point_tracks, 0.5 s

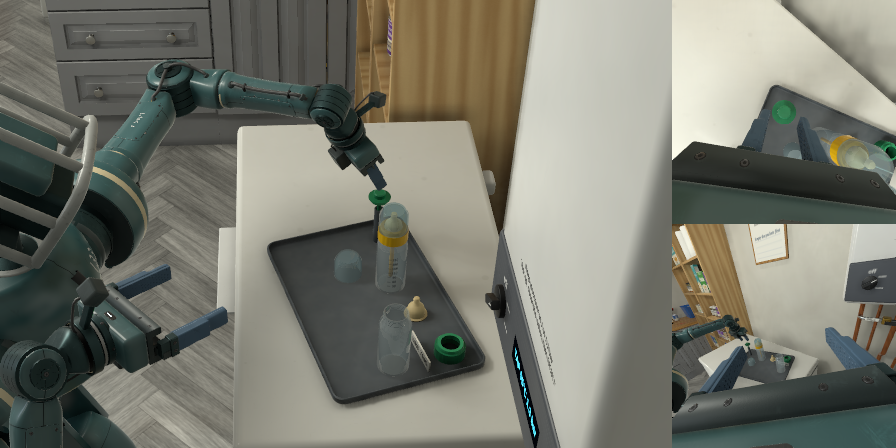R -180 88 1356, 76 -36 54, 65 40 -64, 110. L 68 -90 2062, 37 54 76, 50 58 -65, 39. Base. Camera 1443, 1 -76 -65
0: (101.8, 336.2, 1.291)
1: (158.0, 272.3, 1.398)
2: (218.7, 319.2, 1.315)
10: (348.5, 136.0, 1.971)
11: (380.1, 183.5, 2.043)
12: (363.6, 166.0, 2.082)
base: (0.000, 0.000, 0.000)

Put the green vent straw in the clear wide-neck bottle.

0: (101.8, 336.2, 1.291)
1: (158.0, 272.2, 1.398)
2: (218.7, 319.1, 1.315)
10: (355.8, 149.0, 1.996)
11: (386.9, 195.5, 2.068)
12: (370.4, 178.0, 2.106)
